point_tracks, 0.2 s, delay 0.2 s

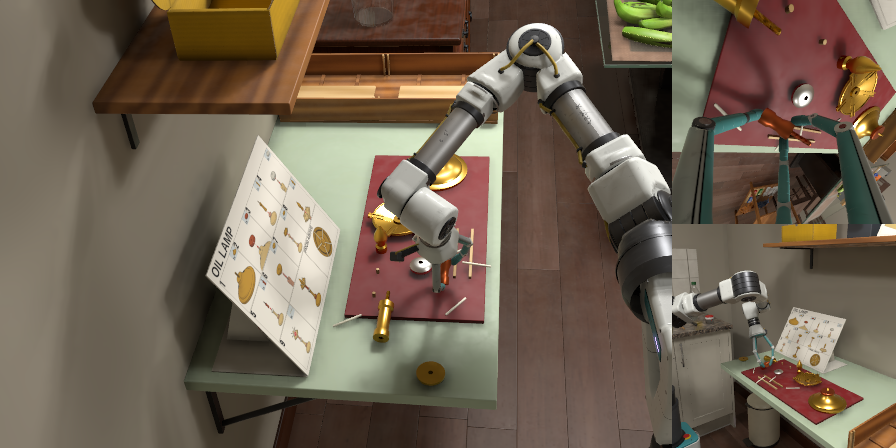R 219 84 1797, 19 33 92, 14 -94 31, 41, tips 0 -42 201, 17 9 200, -17 10 200. Base. Camera 2134, -10 -75 -65
0: (437.9, 246.3, 1.686)
1: (441.2, 278.7, 1.787)
2: (444.4, 249.9, 1.806)
3: (0.000, -0.042, 0.201)
4: (0.017, 0.009, 0.200)
5: (-0.017, 0.010, 0.200)
base: (0.000, 0.000, 0.000)

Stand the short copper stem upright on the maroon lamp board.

0: (437.3, 255.4, 1.685)
1: (442.2, 275.3, 1.796)
2: (444.3, 252.6, 1.804)
3: (0.000, -0.035, 0.201)
4: (0.003, 0.003, 0.195)
5: (-0.003, 0.003, 0.196)
